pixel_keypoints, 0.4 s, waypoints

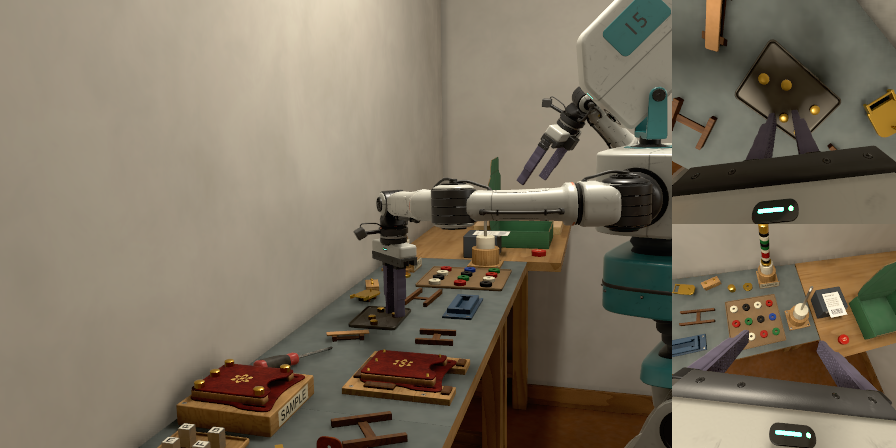R 561 -133 1992, -40 77 50, 66 -14 74, 128. L 142 206 1687, 4 99 16, -45 -13 88, 29. Base. Camera 1338, -4 -99 -16

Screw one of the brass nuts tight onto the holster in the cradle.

R719377500 L557554500554625494561628506
